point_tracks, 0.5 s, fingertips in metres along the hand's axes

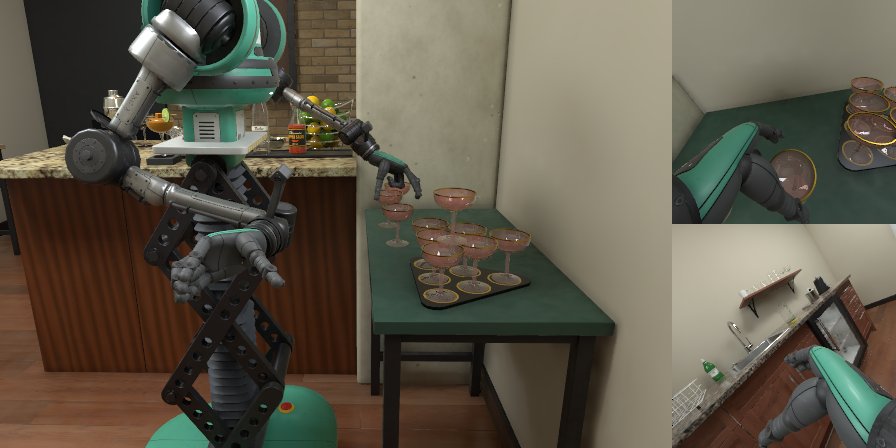R -134 71 647, 29 45 -84, -93 -6 -35, 96, tips 15 -12 123, 21 106 124, 4 106 125, -13 107 122, -28 104 102. L 170 -80 1403, 10 98 -18, -98 7 -16, 96, tips 15 12 123, 24 -106 124, 6 -106 125, -10 -41 66, -21 -40 59. Base. Camera 465, -1 -96 -28
0: (221.0, 234.2, 0.748)
1: (274.7, 279.5, 0.667)
2: (183.0, 277.7, 0.626)
3 thumb: (0.015, -0.012, 0.123)
4 index: (0.021, 0.106, 0.124)
5 middle: (0.004, 0.106, 0.125)
6 ring: (-0.013, 0.107, 0.122)
7 little: (-0.028, 0.104, 0.102)
10: (391.4, 152.7, 1.425)
11: (376.2, 195.2, 1.394)
12: (416.6, 192.8, 1.413)
13 thumb: (0.015, 0.012, 0.123)
14 index: (0.024, -0.106, 0.124)
15 middle: (0.006, -0.106, 0.125)
16 ring: (-0.010, -0.041, 0.066)
17 little: (-0.021, -0.040, 0.059)
base: (0.000, 0.000, 0.000)

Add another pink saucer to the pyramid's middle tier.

0: (221.1, 234.3, 0.748)
1: (274.7, 279.6, 0.667)
2: (183.0, 277.8, 0.626)
10: (391.5, 164.0, 1.432)
11: (377.2, 206.5, 1.402)
12: (415.2, 204.3, 1.419)
13 thumb: (0.015, 0.001, 0.125)
14 index: (0.024, -0.098, 0.125)
15 middle: (0.006, -0.100, 0.125)
17 little: (-0.022, -0.040, 0.058)
